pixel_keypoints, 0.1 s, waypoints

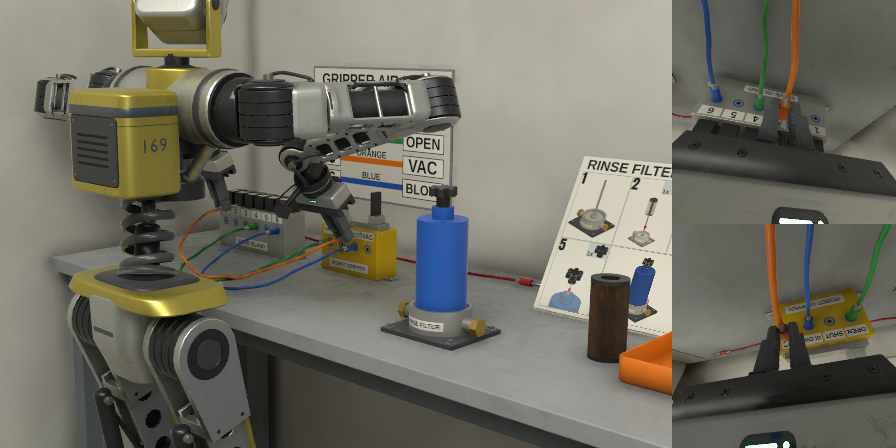R 14 20 1903, 40 73 55, -71 -13 70, 13. L -253 -43 2172, 23 89 40, -70 -13 70, 13. Base. Camera 475, 0 -98 -18

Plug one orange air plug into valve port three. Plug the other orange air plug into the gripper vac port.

R485468508514536510506534505 L376424507388495505394497510 B500500500
